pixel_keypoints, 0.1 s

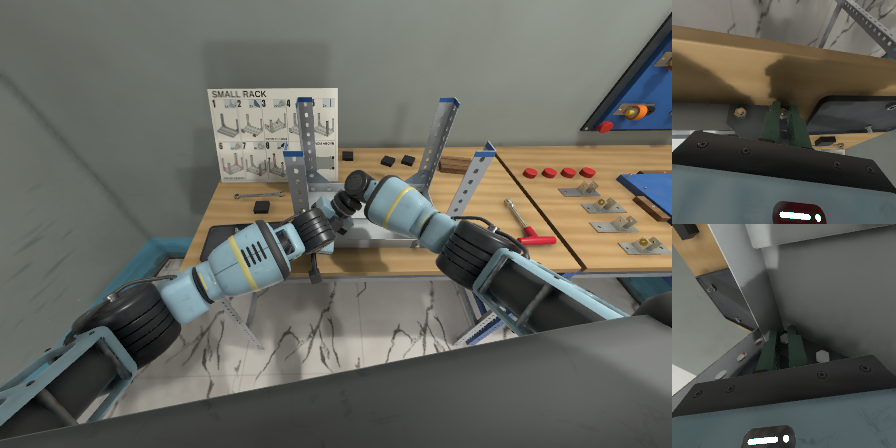R -74 40 702, -68 64 37, 72 46 53, 12. L -79 66 679, -17 25 95, -98 -12 -14, 12. Base. Head -10 49. Camera 577, 0 -66 -75

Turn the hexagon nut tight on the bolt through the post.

R502478501470517505475522496 L486528517468535501474537504 B500500500 E499500
